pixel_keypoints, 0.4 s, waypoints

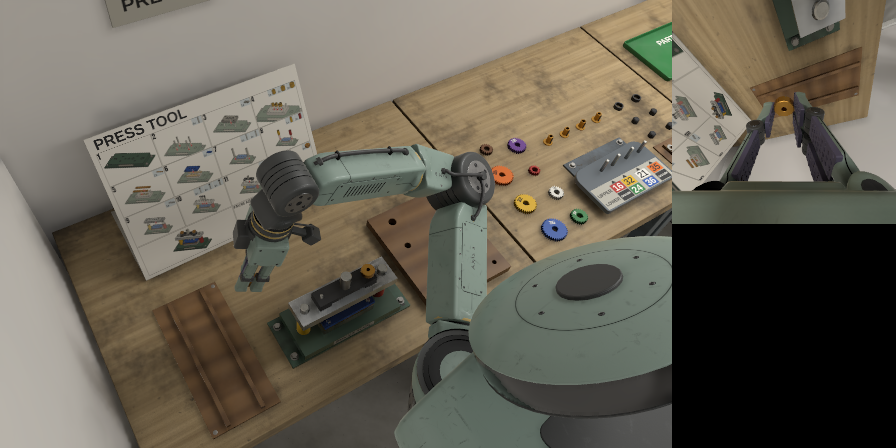R -146 85 1021, -32 57 76, 16 82 -55, 24. Base. Camera 1931, 6 -57 -82

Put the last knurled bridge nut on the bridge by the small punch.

R467501491447566478453579493 B500500500
